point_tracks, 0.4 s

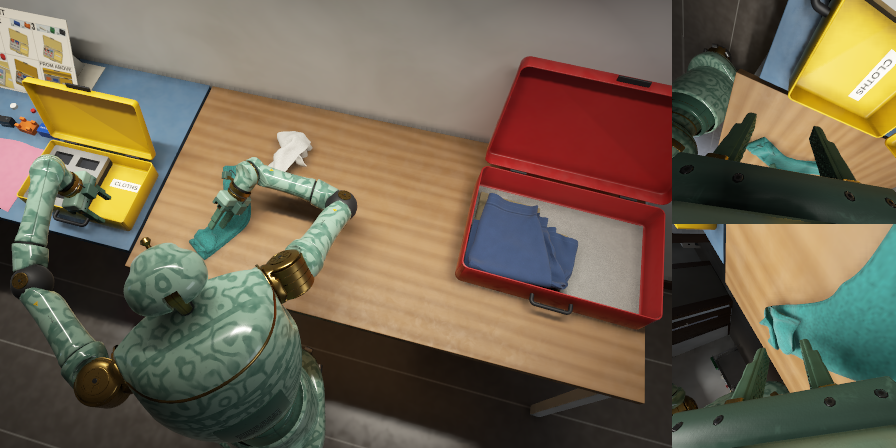R -370 1 1568, -56 75 35, 48 -5 88, 39. L -683 -46 1469, 28 43 86, 4 -90 44, 66. Base. Camera 1457, -2 -44 -90
0: (235.6, 193.9, 1.526)
1: (209.9, 223.9, 1.542)
2: (222.9, 223.0, 1.594)
10: (72.0, 187.1, 1.367)
11: (105.5, 194.4, 1.488)
12: (98.3, 220.4, 1.451)
base: (0.000, 0.000, 0.000)

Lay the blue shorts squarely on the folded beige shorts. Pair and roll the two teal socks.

0: (224.0, 191.7, 1.474)
1: (203.1, 223.8, 1.514)
2: (222.1, 218.1, 1.569)
10: (71.9, 187.2, 1.367)
11: (105.4, 194.5, 1.488)
12: (98.2, 220.5, 1.451)
